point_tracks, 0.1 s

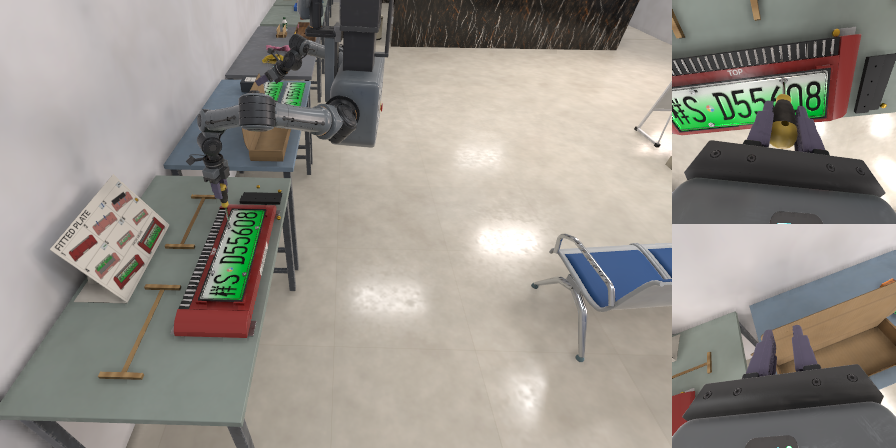R -372 -699 1861, -82 25 51, 27 -63 73, 26. L -434 -119 1435, -1 75 66, 32 -62 71, 31. Base. Camera 1100, 1 -76 -66
0: (277.4, 69.2, 1.799)
1: (257.2, 82.0, 1.844)
2: (261.1, 78.7, 1.878)
10: (213.8, 164.3, 1.356)
11: (223.8, 187.7, 1.453)
12: (216.6, 195.3, 1.416)
base: (0.000, 0.000, 0.000)

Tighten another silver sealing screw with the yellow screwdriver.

0: (277.4, 69.2, 1.800)
1: (257.2, 82.0, 1.844)
2: (261.0, 78.7, 1.878)
10: (213.5, 164.2, 1.356)
11: (220.2, 188.3, 1.450)
12: (219.7, 194.7, 1.419)
